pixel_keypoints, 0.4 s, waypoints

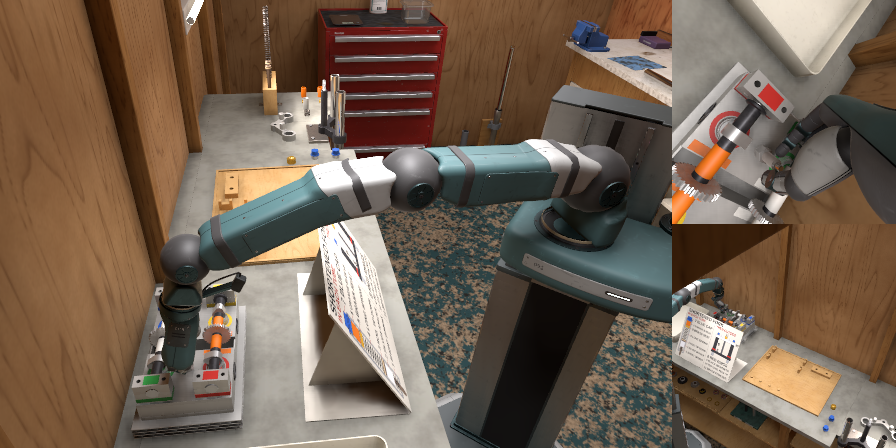R -272 228 895, -25 33 91, -10 93 -36, 10, tips 15 29 124, 15 64 125, 6 43 73. Base. Camera 846, 2 -81 -58

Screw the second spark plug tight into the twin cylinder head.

R379663537348681499355698511t500504500i501495500m500501502 B500500500
